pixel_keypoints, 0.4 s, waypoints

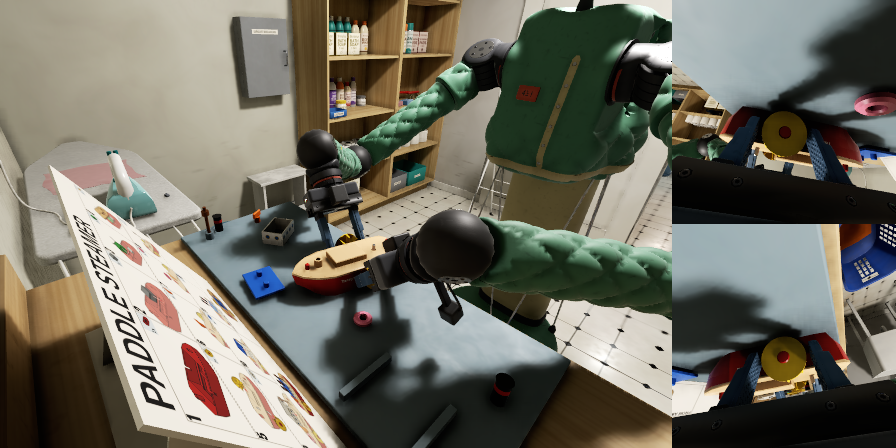R 21 40 673, 29 95 -15, 90 -22 39, 58. L 74 90 582, -32 30 90, -89 22 -40, 58. Camera 1300, 1 -88 -48

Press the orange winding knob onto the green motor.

R490430495490519495524505497 L582542463524575470563558470
